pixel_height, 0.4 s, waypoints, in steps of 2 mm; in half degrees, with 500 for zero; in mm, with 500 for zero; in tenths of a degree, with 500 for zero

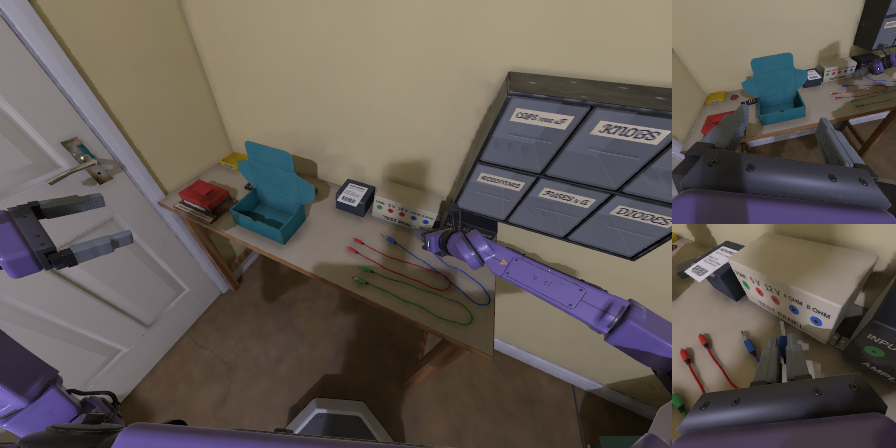R 268 542 477, -26 58 77, 95 0 32, 13. L -409 290 286, 55 32 77, 73 28 -63, 94. Base. Camera 1387, 0 73 69, 100 0 0

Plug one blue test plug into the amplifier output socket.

R462249431501563500488 L108219548 B500500500
